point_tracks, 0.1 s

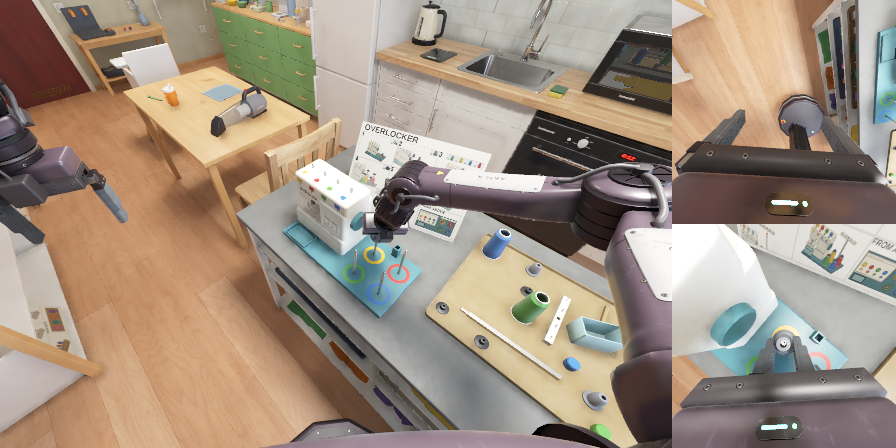R 122 27 769, -1 29 96, 100 0 1, 25. L -421 0 443, 0 69 72, 92 -28 26, 110. Base. Head -6 48. Camera 730, 0 -66 -75
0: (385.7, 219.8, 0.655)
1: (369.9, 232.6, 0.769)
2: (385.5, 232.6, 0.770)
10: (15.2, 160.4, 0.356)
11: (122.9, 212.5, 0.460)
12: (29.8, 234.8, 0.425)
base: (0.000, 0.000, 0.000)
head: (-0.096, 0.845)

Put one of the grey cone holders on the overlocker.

0: (383.9, 228.5, 0.680)
1: (373.2, 239.8, 0.795)
2: (380.1, 239.8, 0.795)
10: (15.7, 160.3, 0.356)
11: (123.2, 212.4, 0.460)
12: (30.2, 234.6, 0.426)
